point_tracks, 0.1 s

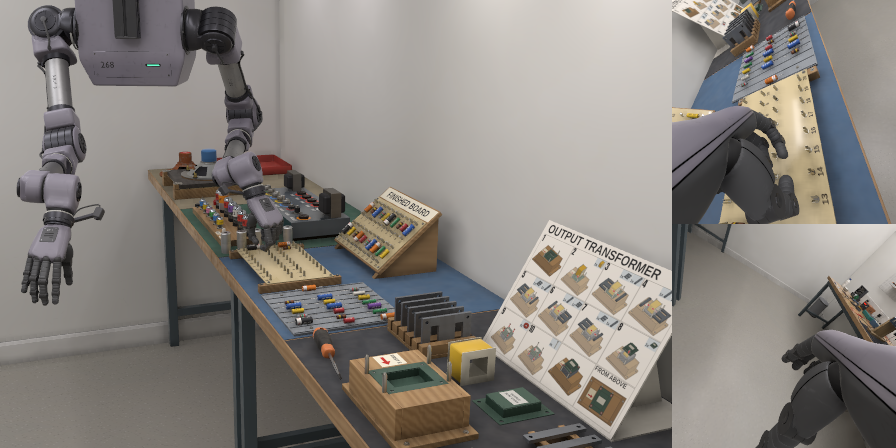R -600 142 1774, -2 96 26, -3 26 -96, 96, tips 15 -12 123, 26 105 124, 5 106 125, -16 106 122, -40 102 103. L -206 65 2220, -12 91 39, -70 -36 62, 9, tips 15 -29 109, 22 -64 109, 5 -43 74, -11 -40 66, -27 -38 59. Base. Camera 1516, 1 -96 -27
0: (54.9, 235.2, 1.742)
1: (68.0, 279.4, 1.830)
2: (49.1, 297.7, 1.718)
3: (0.015, -0.012, 0.123)
4: (0.026, 0.105, 0.124)
5: (0.005, 0.106, 0.125)
6: (-0.016, 0.106, 0.122)
7: (-0.040, 0.102, 0.103)
10: (263.1, 206.2, 2.173)
11: (255.8, 244.8, 2.229)
12: (262.7, 248.9, 2.211)
13: (0.015, -0.029, 0.109)
14: (0.022, -0.064, 0.109)
15: (0.005, -0.043, 0.074)
16: (-0.011, -0.040, 0.066)
17: (-0.027, -0.038, 0.059)
base: (0.000, 0.000, 0.000)

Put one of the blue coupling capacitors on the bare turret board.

0: (54.8, 235.1, 1.741)
1: (67.9, 279.4, 1.829)
2: (49.0, 297.6, 1.717)
10: (267.1, 210.5, 2.128)
11: (260.3, 250.5, 2.181)
12: (268.0, 254.2, 2.164)
13: (0.016, -0.028, 0.108)
14: (0.022, -0.064, 0.110)
16: (-0.012, -0.040, 0.066)
17: (-0.027, -0.038, 0.058)
